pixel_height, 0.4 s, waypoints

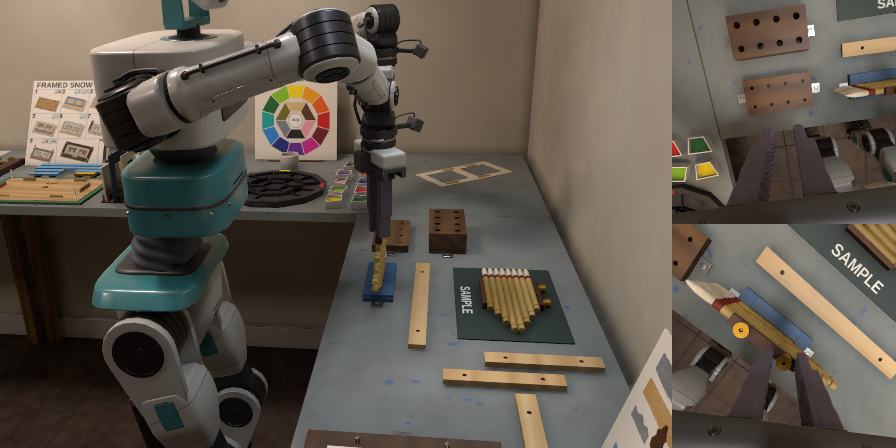R 72 489 1204, 1 100 0, 39 0 -92, 27. L 95 379 1467, 0 100 0, -13 0 -99, 24. Base. Camera 628, -1 37 93, 100 3 0

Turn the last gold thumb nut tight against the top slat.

R379227139500404500500 L382138250 B500500500
